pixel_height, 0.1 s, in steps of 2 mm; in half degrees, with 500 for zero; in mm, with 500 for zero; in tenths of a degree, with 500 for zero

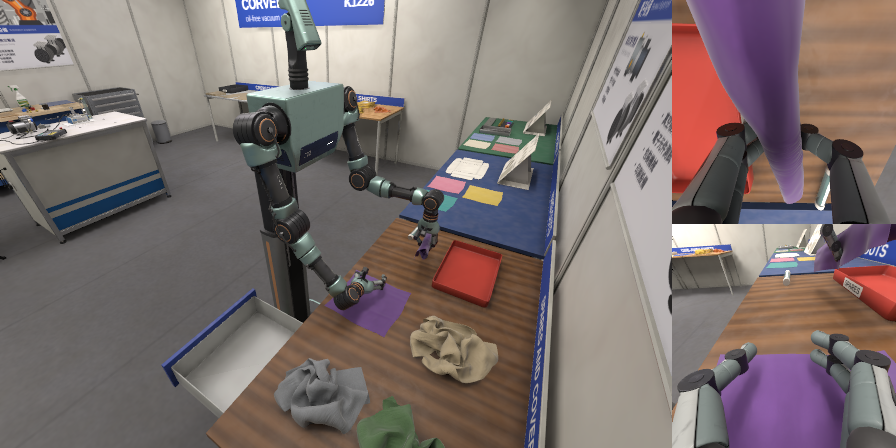R 145 866 929, 51 31 80, 84 0 -54, 60, tips 0 -39 146, 12 37 146, -12 37 146. L 375 805 1039, 1 100 0, -82 0 57, 0, tips 0 10 142, 12 -2 144, -12 -4 145. Base. Camera 1716, -1 55 84, 100 2 0

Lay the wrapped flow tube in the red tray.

R373275425500500500501t500500500i500501500m500500500 L424245458500500500500t500494498i500506498m500506497 B500500500
